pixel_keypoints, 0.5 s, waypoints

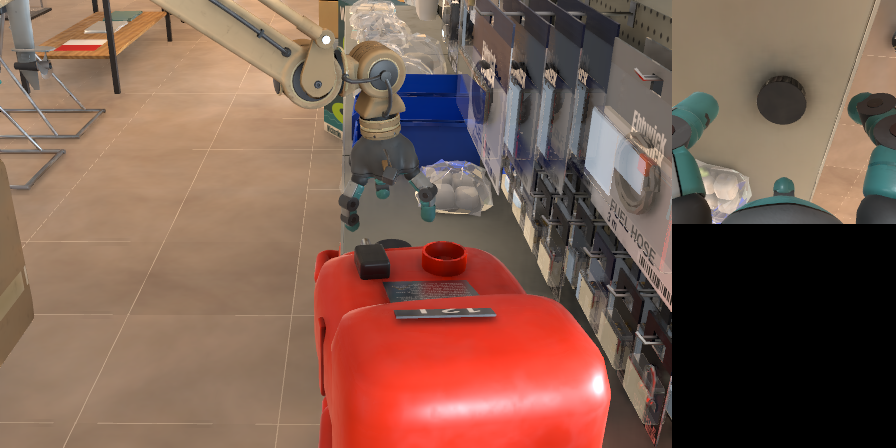R 80 -28 1188, 11 89 45, -89 -12 45, 111, tips 0 -67 120, 57 33 120, -57 33 120. Camera 574, 0 -91 -43

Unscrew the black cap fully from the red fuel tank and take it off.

R484310456560404449474420474t500486500i513507500m488507500
